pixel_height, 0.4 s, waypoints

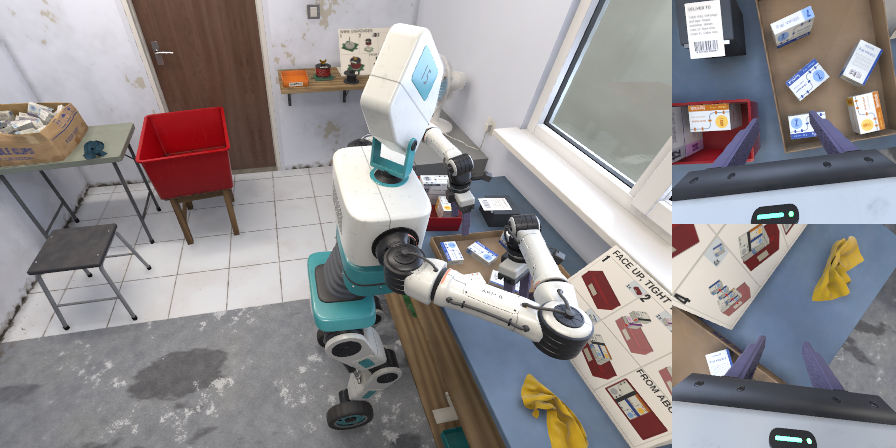R 529 830 564, 19 95 -24, -79 0 -61, 68. L 462 836 915, 25 97 3, 10 0 -99, 92. Base. Camera 955, 1 68 73, 100 -1 0

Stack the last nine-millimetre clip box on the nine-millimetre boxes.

R524323135499500501500 L465242106499495503493
